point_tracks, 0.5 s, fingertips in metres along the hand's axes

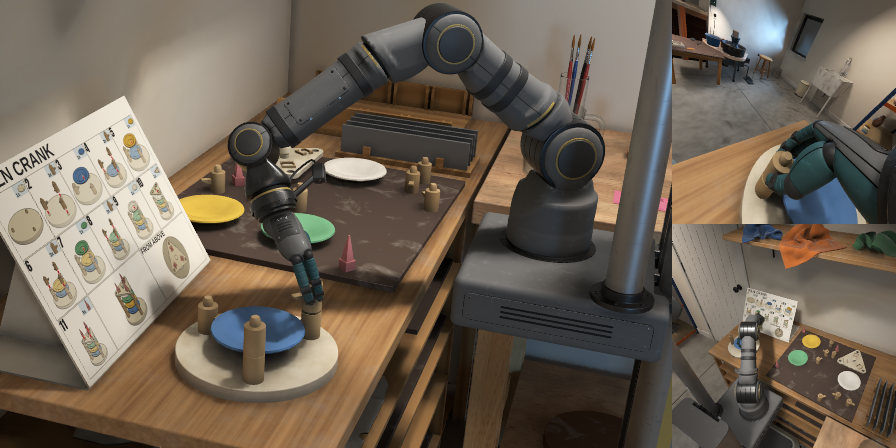R -31 92 1437, 29 86 41, 17 38 -91, 21, tips 12 23 104, 17 56 105, 3 57 105. Base. Camera 1589, 6 -92 -39
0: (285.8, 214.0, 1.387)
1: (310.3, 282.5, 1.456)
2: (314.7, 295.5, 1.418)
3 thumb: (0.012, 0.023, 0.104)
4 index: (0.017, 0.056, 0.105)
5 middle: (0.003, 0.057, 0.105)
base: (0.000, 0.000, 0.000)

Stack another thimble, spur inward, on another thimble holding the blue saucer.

0: (285.3, 217.1, 1.390)
1: (309.6, 284.8, 1.459)
2: (314.3, 298.9, 1.419)
3 thumb: (0.012, 0.020, 0.104)
4 index: (0.018, 0.058, 0.105)
5 middle: (0.003, 0.058, 0.105)
